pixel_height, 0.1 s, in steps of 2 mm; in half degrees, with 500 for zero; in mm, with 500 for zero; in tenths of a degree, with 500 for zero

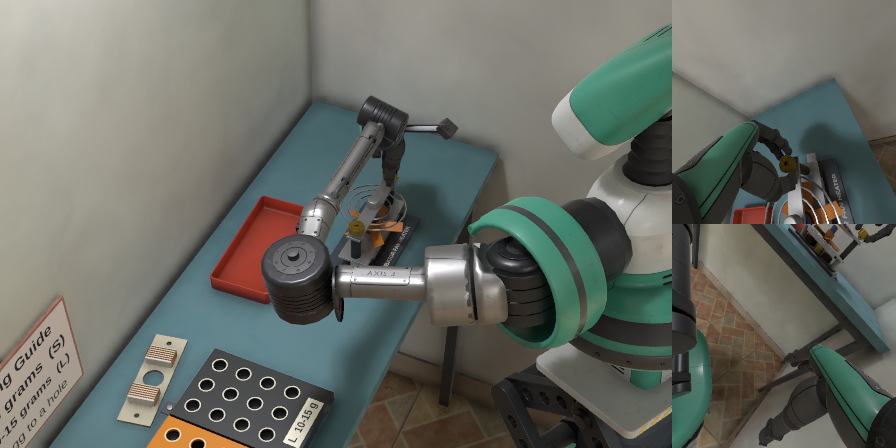R 466 1430 1320, 0 100 1, -99 0 17, 96, tips 15 -12 123, 21 106 124, 4 106 125, -12 107 122, -28 104 102. L 94 1203 1359, -1 100 -1, -9 -2 -100, 26, tips 16 -27 124, 24 -67 126, 6 -67 125, -10 -40 59, -22 -41 53. Base. Camera 2123, 0 70 71, 100 0 0

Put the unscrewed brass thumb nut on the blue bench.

R585276347t500500500m500500500r500500500l500500500 L389170460501551499499t500500500i500499500m500500500r500500502l500500502 B500500500
